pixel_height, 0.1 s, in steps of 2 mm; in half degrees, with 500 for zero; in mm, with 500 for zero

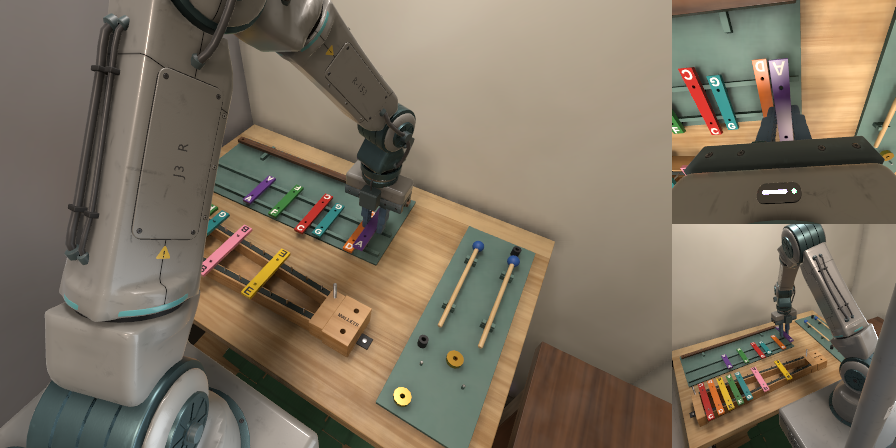R 78 548 510, -1 100 0, 87 0 -50, 20. Camera 1436, 0 73 68, 100 -1 0

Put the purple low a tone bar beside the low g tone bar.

R347220451499500500493
